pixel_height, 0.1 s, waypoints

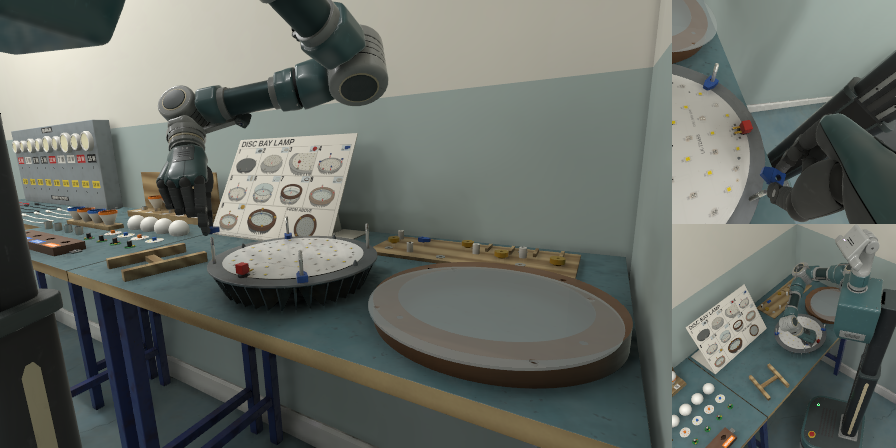R -224 128 642, 10 100 1, 14 0 -99, 3, tips 16 34 124, 16 60 125, 7 45 63, -10 43 56, -22 42 51. Base. Camera 249, -1 21 98, 100 5 0

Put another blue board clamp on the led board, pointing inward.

R206225120500501500497t500512497i501489496m500500500r500500500l501500501 B499501500
